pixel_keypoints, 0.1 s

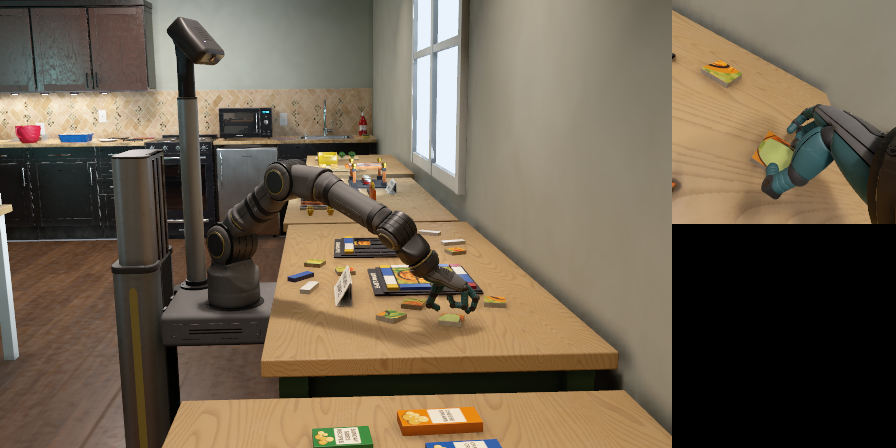R 243 184 1425, 9 91 41, 95 5 -31, 33, tips 13 8 92, 13 71 93, 5 37 62. Base. Camera 476, -1 -98 -19

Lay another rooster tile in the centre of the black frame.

R614558500603632500625635501t500500500i500501500m500500500 B500500500
